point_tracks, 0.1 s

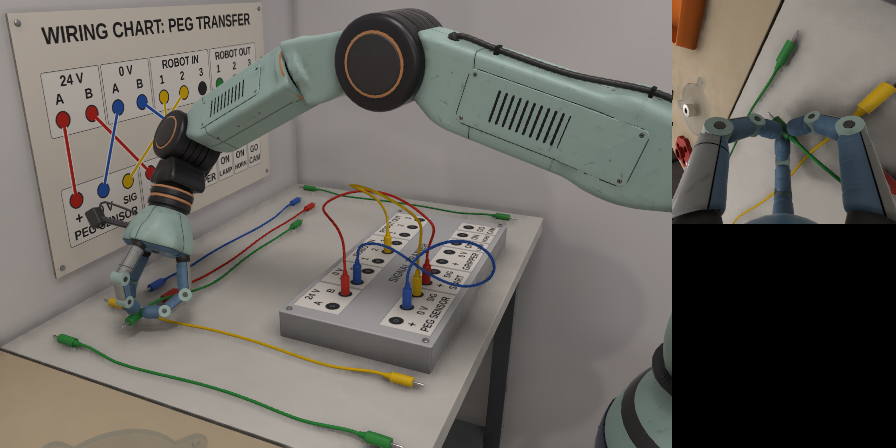R -268 123 830, -23 95 -20, 32 27 91, 9, tips 0 -11 130, 12 5 132, -12 5 132. Base. Camera 436, -1 -93 -36
0: (161.0, 229.4, 0.854)
1: (128.8, 313.3, 0.817)
2: (142.2, 316.2, 0.843)
3: (0.000, -0.011, 0.130)
4: (0.012, 0.005, 0.132)
5: (-0.012, 0.005, 0.132)
base: (0.000, 0.000, 0.000)

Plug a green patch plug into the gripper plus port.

0: (161.8, 213.0, 0.852)
1: (131.8, 296.9, 0.818)
2: (141.0, 299.2, 0.837)
3: (0.000, -0.010, 0.130)
4: (0.004, 0.002, 0.127)
5: (-0.004, 0.002, 0.127)
